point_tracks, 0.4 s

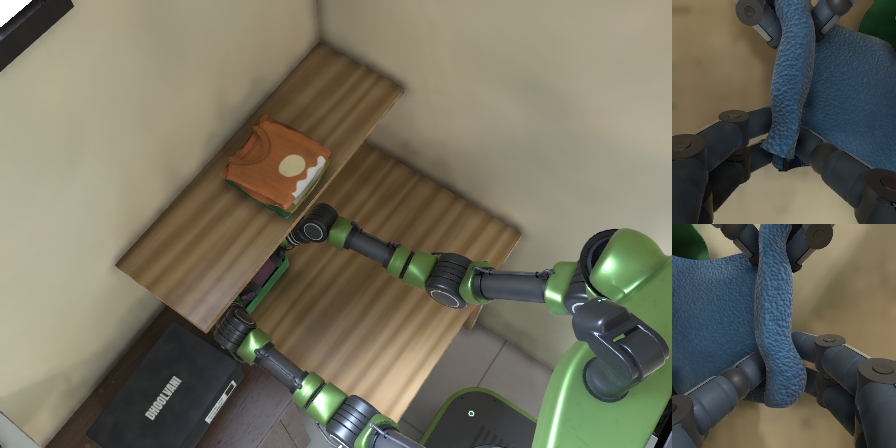R -254 30 1736, -99 0 11, -10 -48 -87, 9, tips 0 -16 145, 12 10 148, -12 9 147. L -304 94 1708, -38 -79 47, 10 47 87, 5, tips 0 11 146, 12 -12 148, -12 -10 148. Base. Camera 2493, -4 -44 -90
0: (281.3, 235.1, 1.723)
1: (235.9, 237.4, 1.749)
2: (233.3, 232.2, 1.724)
3: (0.000, -0.016, 0.145)
4: (0.012, 0.010, 0.148)
5: (-0.012, 0.009, 0.147)
10: (227.7, 301.9, 1.651)
11: (214.3, 263.1, 1.719)
12: (211.7, 258.8, 1.697)
13: (0.000, 0.011, 0.146)
14: (0.012, -0.012, 0.148)
15: (-0.012, -0.010, 0.148)
base: (0.000, 0.000, 0.000)

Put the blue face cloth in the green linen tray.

0: (286.1, 238.1, 1.718)
1: (241.0, 241.0, 1.746)
2: (238.8, 237.2, 1.729)
3: (0.000, -0.002, 0.140)
4: (0.012, -0.004, 0.143)
5: (-0.012, -0.003, 0.142)
10: (232.6, 305.0, 1.645)
11: (219.6, 266.9, 1.717)
12: (217.2, 263.3, 1.700)
13: (0.000, -0.005, 0.139)
14: (0.012, 0.002, 0.142)
15: (-0.012, 0.003, 0.142)
